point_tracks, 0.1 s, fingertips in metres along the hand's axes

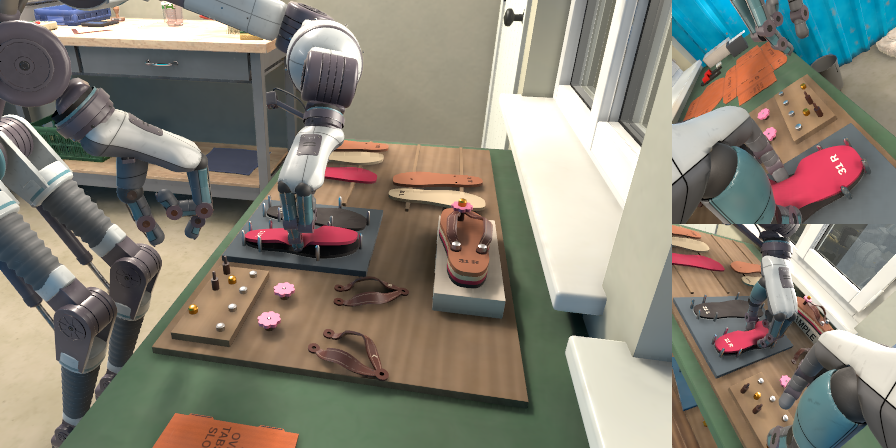R -211 6 690, -1 88 47, 95 -14 28, 12, tips 22 35 153, 23 81 155, 8 55 93. L -54 13 862, 0 89 46, 19 -45 87, 16, tips 21 -32 153, 23 -83 155, 9 -54 91. Base. Camera 464, 0 -88 -47
0: (158.9, 139.5, 0.633)
1: (160.1, 229.4, 0.685)
2: (185.3, 225.8, 0.694)
3 thumb: (0.022, 0.035, 0.153)
4 index: (0.023, 0.081, 0.155)
5 middle: (0.008, 0.055, 0.093)
10: (299.4, 161.7, 0.807)
11: (304.2, 226.1, 0.878)
12: (298.8, 236.4, 0.846)
13 thumb: (0.021, -0.032, 0.153)
14 index: (0.023, -0.083, 0.155)
15 middle: (0.009, -0.054, 0.091)
base: (0.000, 0.000, 0.000)

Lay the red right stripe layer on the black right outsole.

0: (159.0, 139.5, 0.633)
1: (160.0, 229.4, 0.685)
2: (185.5, 225.8, 0.694)
3 thumb: (0.022, 0.035, 0.154)
10: (299.3, 162.0, 0.807)
11: (304.3, 226.2, 0.878)
12: (298.7, 236.8, 0.846)
13 thumb: (0.021, -0.031, 0.153)
14 index: (0.023, -0.084, 0.155)
15 middle: (0.009, -0.054, 0.092)
